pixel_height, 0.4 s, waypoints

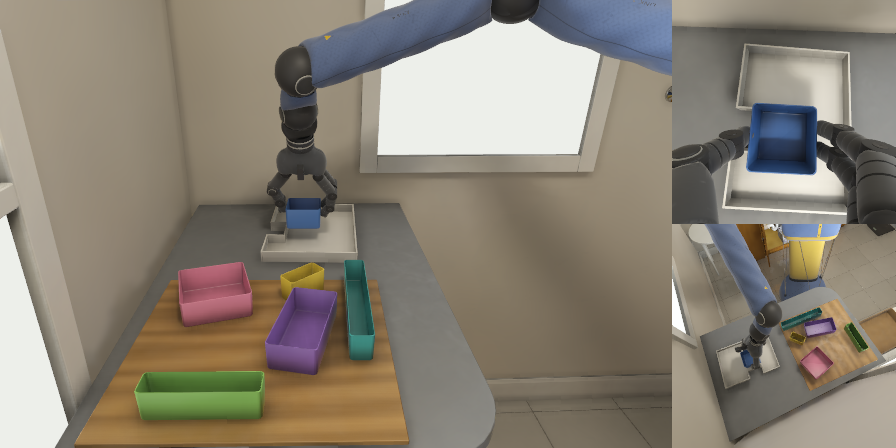R -73 414 1056, 0 93 37, 100 -1 0, 77, tips 0 -51 176, 15 48 178, -15 48 178. Base. Camera 506, 0 40 92, 100 -1 0

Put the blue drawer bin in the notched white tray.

R303207085501500500486t500511499i500492499m500492499 B500500500
